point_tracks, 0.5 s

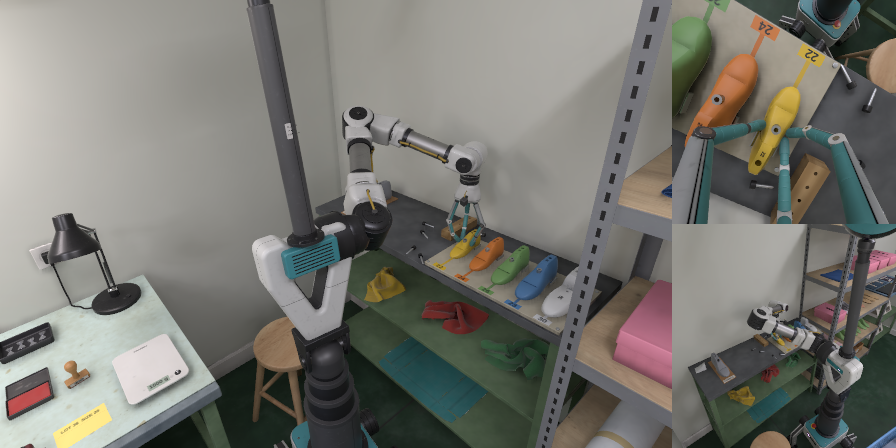R 427 49 1419, 3 89 45, -59 -35 73, 24, tips 0 -38 200, 8 5 200, -6 4 200. Base. Camera 813, -9 -87 -49
0: (465.2, 205.3, 1.364)
1: (466.5, 240.1, 1.403)
2: (456.0, 235.2, 1.434)
3: (0.000, -0.038, 0.200)
4: (0.008, 0.005, 0.200)
5: (-0.006, 0.004, 0.200)
base: (0.000, 0.000, 0.000)

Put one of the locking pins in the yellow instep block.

0: (465.5, 205.6, 1.364)
1: (468.6, 241.1, 1.398)
2: (454.7, 234.6, 1.440)
3: (0.000, -0.043, 0.200)
4: (0.016, 0.010, 0.199)
5: (-0.014, 0.008, 0.200)
